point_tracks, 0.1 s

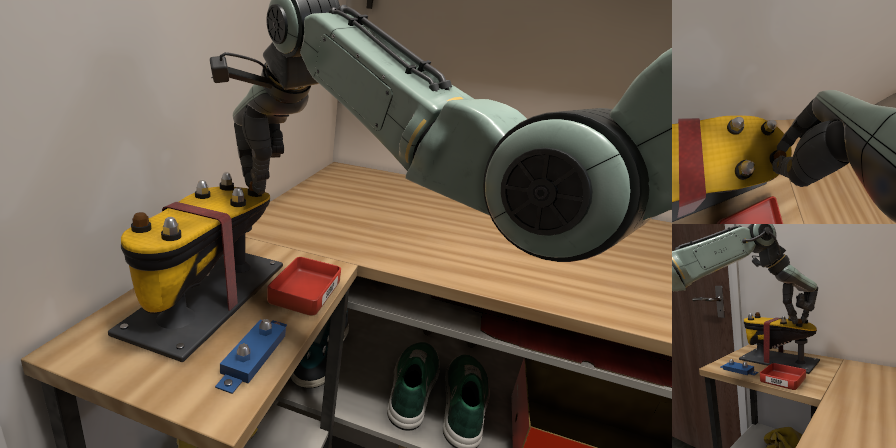R -128 -69 674, -9 91 40, -45 -39 80, 0, tips 17 43 148, 22 71 150, 8 53 77, -13 50 69. Camera 386, 9 -92 -39
0: (254.6, 101.0, 0.626)
1: (255.7, 181.2, 0.666)
2: (251.9, 177.2, 0.682)
3: (0.017, 0.043, 0.148)
4: (0.022, 0.071, 0.150)
5: (0.008, 0.053, 0.077)
6: (-0.013, 0.050, 0.069)

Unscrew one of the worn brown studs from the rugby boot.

0: (255.6, 101.7, 0.628)
1: (256.8, 181.7, 0.667)
2: (252.3, 177.9, 0.683)
3: (0.025, 0.084, 0.128)
4: (0.030, 0.031, 0.128)
5: (0.008, 0.054, 0.075)
6: (-0.013, 0.052, 0.067)
